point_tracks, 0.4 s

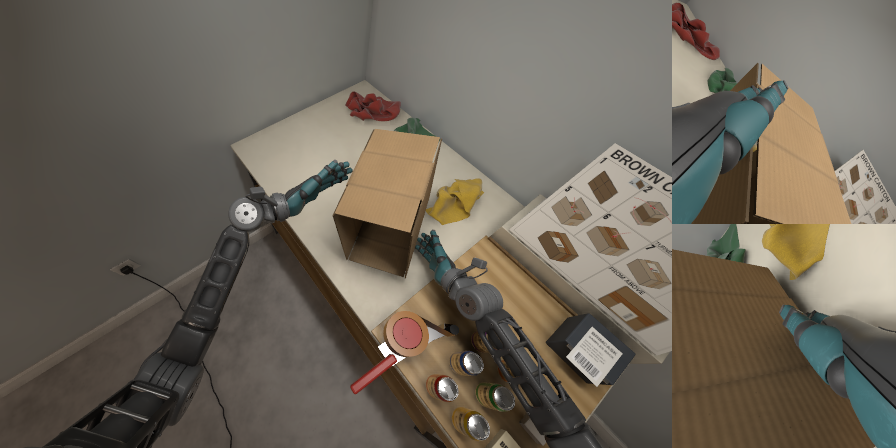R 202 56 744, -85 -41 33, 44 -22 87, 29, tips 56 104 74, 26 143 97, 4 153 102, -18 145 98. L 23 -60 611, 96 25 -10, -26 77 -59, 28, tips 55 -104 74, 27 -144 96, 4 -151 105, -17 -145 97. Base. Head 10 62. Camera 1597, 0 -47 -88
0: (450.6, 262.8, 0.705)
1: (405.8, 245.6, 0.723)
2: (409.5, 240.6, 0.766)
3: (0.056, 0.104, 0.074)
4: (0.026, 0.143, 0.097)
5: (0.004, 0.153, 0.102)
6: (-0.018, 0.145, 0.098)
10: (295.1, 184.5, 0.623)
11: (342.4, 204.3, 0.596)
12: (347.4, 189.3, 0.625)
13: (0.055, -0.104, 0.074)
14: (0.027, -0.144, 0.096)
15: (0.004, -0.151, 0.105)
16: (-0.017, -0.145, 0.097)
base: (0.000, 0.000, 0.000)
head: (0.174, 1.082)

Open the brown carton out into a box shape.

0: (462.3, 265.9, 0.703)
1: (417.1, 249.0, 0.721)
2: (419.9, 243.9, 0.764)
3: (0.055, 0.104, 0.074)
4: (0.027, 0.144, 0.097)
6: (-0.018, 0.144, 0.098)
10: (308.9, 203.9, 0.665)
11: (355.1, 219.9, 0.642)
12: (358.2, 202.5, 0.659)
13: (0.055, -0.104, 0.075)
14: (0.026, -0.144, 0.096)
16: (-0.017, -0.145, 0.098)
